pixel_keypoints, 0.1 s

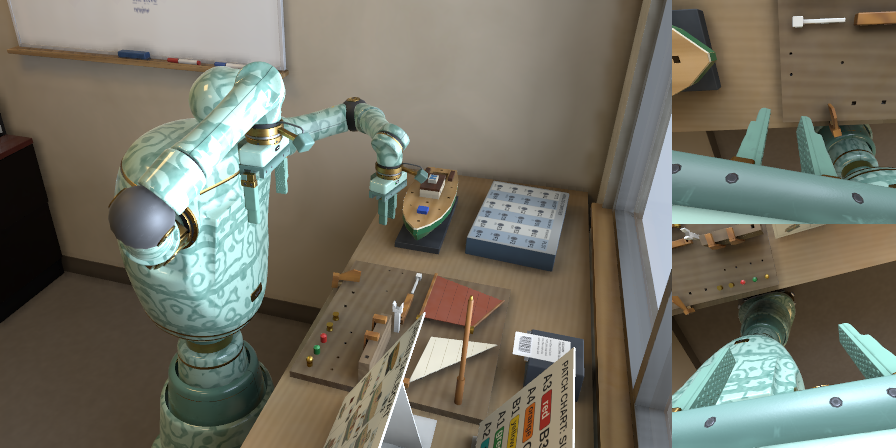R -122 -42 1115, 1 87 50, -33 47 -82, 110. L 133 -19 1600, 0 86 50, -57 42 -71, 30. Base. Camera 1800, -1 -87 -50

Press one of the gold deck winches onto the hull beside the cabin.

R428372500 L541443474535513475545500475 B500500500
